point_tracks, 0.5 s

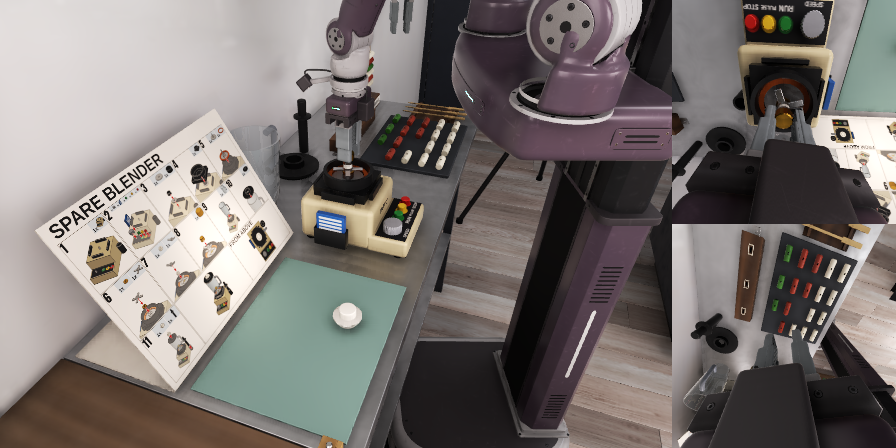R 161 -495 1231, 0 81 59, 99 -7 8, 22. L 25 -144 970, 1 81 58, -49 51 -71, 24. Base. Camera 632, -1 -81 -58
0: (402.5, -26.3, 1.160)
1: (390.6, 26.8, 1.229)
2: (407.1, 26.3, 1.233)
10: (348.0, 92.1, 0.900)
11: (342.4, 155.2, 0.954)
12: (352.7, 146.2, 0.985)
base: (0.000, 0.000, 0.000)

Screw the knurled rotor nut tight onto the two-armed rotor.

0: (402.6, -26.2, 1.160)
1: (390.7, 26.8, 1.229)
2: (407.2, 26.3, 1.233)
10: (348.2, 92.3, 0.900)
11: (341.5, 157.2, 0.948)
12: (354.1, 144.8, 0.991)
